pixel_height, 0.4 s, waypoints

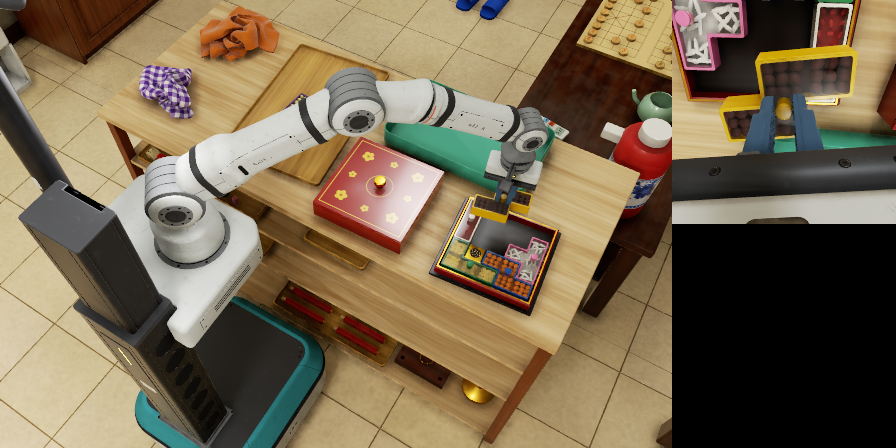R 356 1174 856, 0 100 0, -94 0 35, 15. Base. Camera 1314, -2 83 56, 100 2 0

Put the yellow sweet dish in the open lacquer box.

R529216103500514499485 B500500500
